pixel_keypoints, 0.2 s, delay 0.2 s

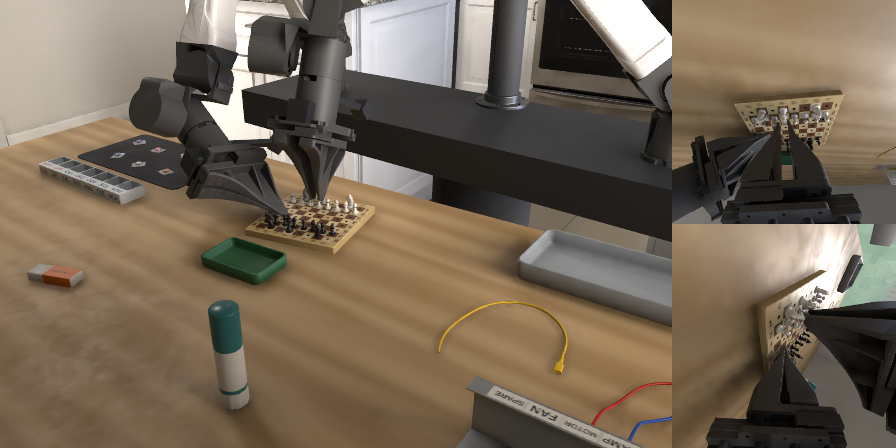R -76 -22 864, 56 74 -37, 46 -65 -61, 0. L -25 -44 875, -16 98 9, 90 18 -40, 10. Camera 1159, -3 -90 -44

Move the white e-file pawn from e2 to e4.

L495325502494458501472452503
